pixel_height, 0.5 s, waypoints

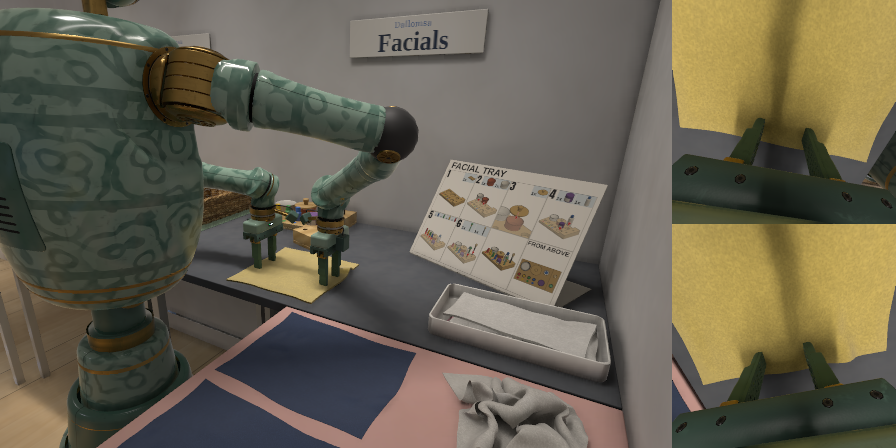R -12 432 906, -1 100 -1, 48 1 88, 50. L -190 431 1003, -1 100 1, -49 0 -87, 50. Base. Camera 448, 0 31 95, 100 -1 0

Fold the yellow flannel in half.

R329276013500500500497 L264260013500500500496 B500500500
